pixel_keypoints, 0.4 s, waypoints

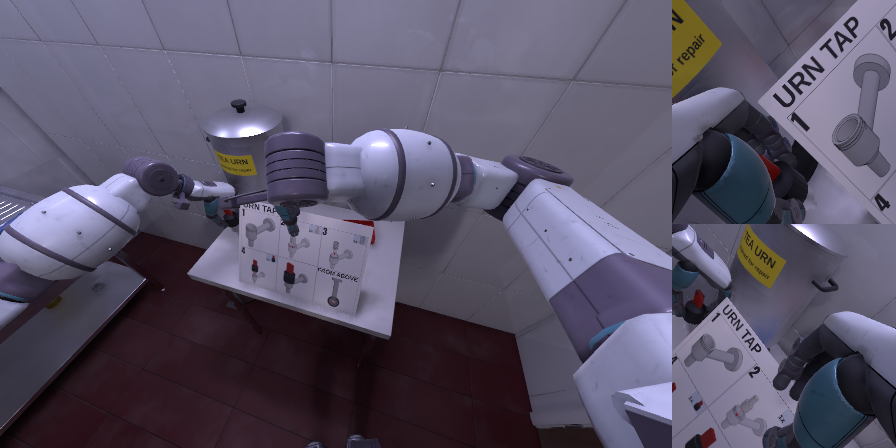R -105 -10 538, -3 64 77, -22 -75 62, 41, tips 21 27 153, 33 89 155, 9 88 154. L -347 -19 741, -1 68 73, -60 59 -55, 32, tips 23 -31 153, 34 -83 154, 9 -84 154. Base. Camera 721, 0 -68 -74

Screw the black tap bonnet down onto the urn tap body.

R448433500457509495454477504t500500500m500500501 L381446502389495504399484497t500501500i500499500m500499500 B500500500
